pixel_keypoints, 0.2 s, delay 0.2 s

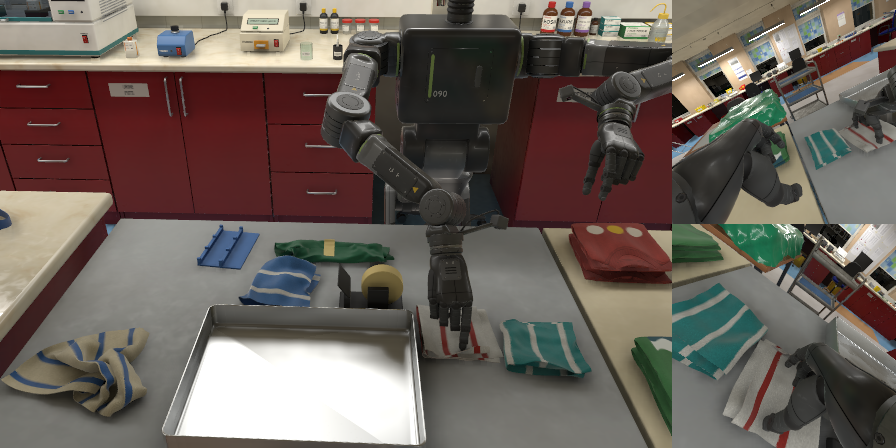R 229 191 1062, 10 86 50, -3 51 -86, 55, tips 15 0 125, 15 95 125, 6 44 74, -10 41 66, -21 39 59. L 497 -64 1090, -27 94 18, 4 -18 98, 39, tips 15 -10 125, 15 -84 126, 6 -43 75, -10 -40 66, -21 -39 59. Base. Camera 1520, 0 -86 -51

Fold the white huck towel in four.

R622569497618633489623662507t501514501i501483501m500500497r500500497l501500497 L776358499748446498759452503t500500500i500501500m500500500r500500499l500500500 B500500500
